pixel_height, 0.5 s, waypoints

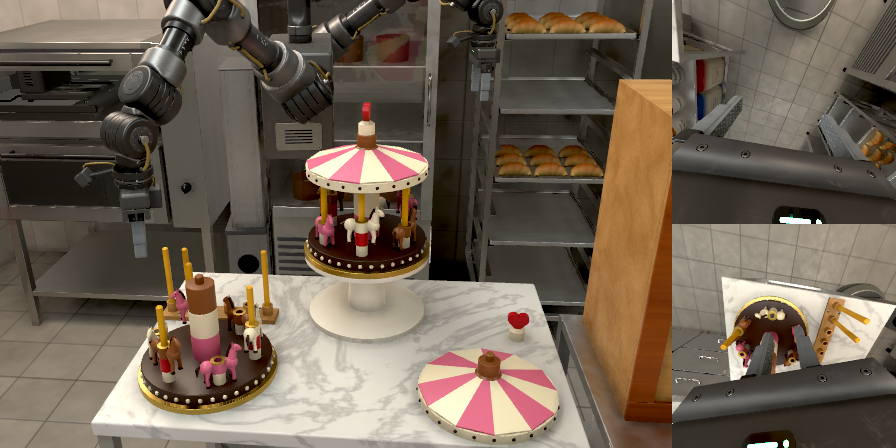R -365 513 1082, -4 100 -1, -27 0 96, 30. L 379 392 1764, 0 100 0, -1 0 100, 110. Base. Camera 755, -1 40 92, 100 2 0

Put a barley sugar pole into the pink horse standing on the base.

R136244219498538524500 L479090362 B500500500
